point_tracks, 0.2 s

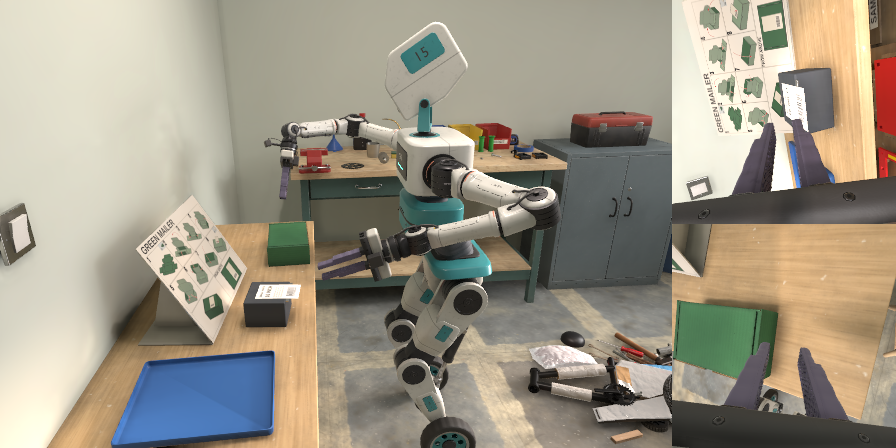R -206 -111 1831, -11 99 -8, -7 7 99, 36. L -31 124 1251, -94 31 12, 33 88 34, 22. Base. Camera 698, -3 -93 -36
0: (285.7, 164.2, 1.841)
1: (281.7, 193.5, 1.803)
2: (282.3, 195.5, 1.859)
10: (366.5, 256.1, 1.236)
11: (326.1, 276.3, 1.258)
12: (320.8, 262.9, 1.244)
base: (0.000, 0.000, 0.000)

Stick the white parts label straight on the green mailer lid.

0: (285.7, 164.2, 1.840)
1: (281.7, 193.6, 1.803)
2: (282.3, 195.5, 1.859)
10: (364.8, 259.0, 1.238)
11: (324.5, 279.1, 1.260)
12: (319.2, 265.8, 1.246)
